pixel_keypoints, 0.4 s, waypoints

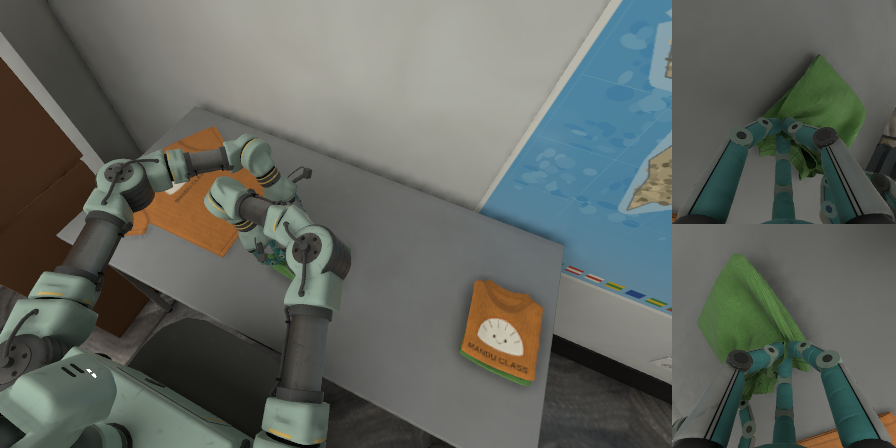R -152 86 914, 35 60 72, -92 9 37, 2, tips 0 -7 147, 8 6 148, -8 6 144. L -99 -9 976, 45 69 56, 64 19 -74, 2, tips 0 6 148, 7 -6 148, -10 -7 145. Base. Camera 888, 3 -53 -85

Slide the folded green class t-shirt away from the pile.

R412510534445548518432550529t500525483i469481474m523486482 L433452537463498511456496534t500474482i470520474m526516479 B500499500
